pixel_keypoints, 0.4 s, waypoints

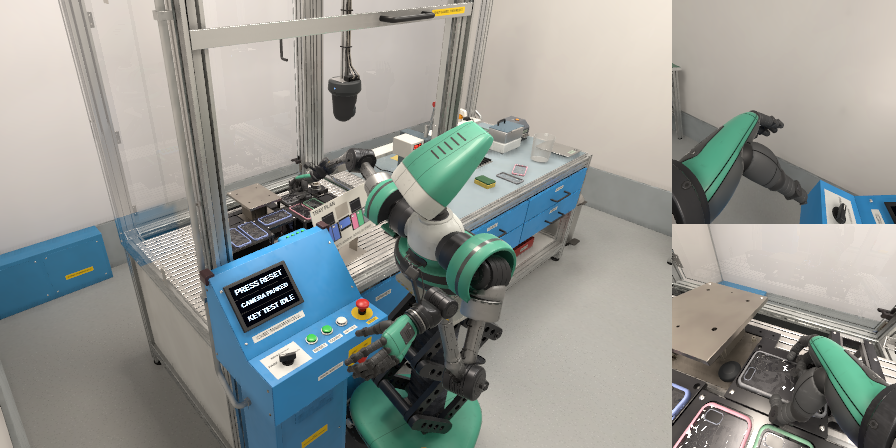R -191 -127 2213, -39 91 18, -66 -41 64, 38, tips 16 11 113, 15 85 114, 7 43 69, -9 40 61, -21 40 55. L 44 276 1061, -87 37 34, 21 -35 91, 96, tips 15 12 123, 21 -106 124, 4 -106 125, -13 -107 122, -28 -104 102. Base. Camera 1093, 1 -86 -51

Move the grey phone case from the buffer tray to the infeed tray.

R468418497461456499455452495t499512497i501485496m500500496r499501498l500501498 L567659500 B500500500
